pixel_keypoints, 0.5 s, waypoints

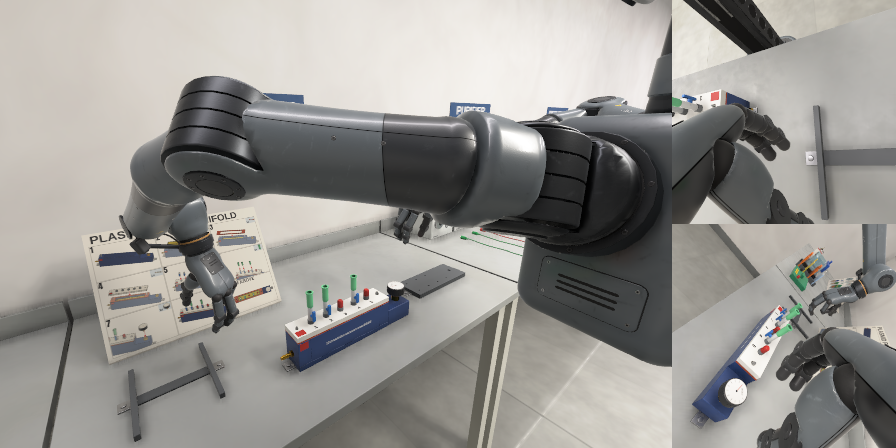R 204 28 802, -14 89 43, -80 15 -57, 53, tips 17 12 124, 27 82 125, 6 82 125, -13 40 66. L -276 183 629, -36 80 48, -85 -49 17, 72, tips 17 -2 124, 28 -91 125, 6 -91 125, -13 -41 67. Base. Camera 491, -2 -95 -30

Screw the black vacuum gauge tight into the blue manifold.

R596454530591510536576521521t499500500i500501500m500500500r500500500 L377568500350611501386649500t500500500i500500500m500500500r500500500 B500500500
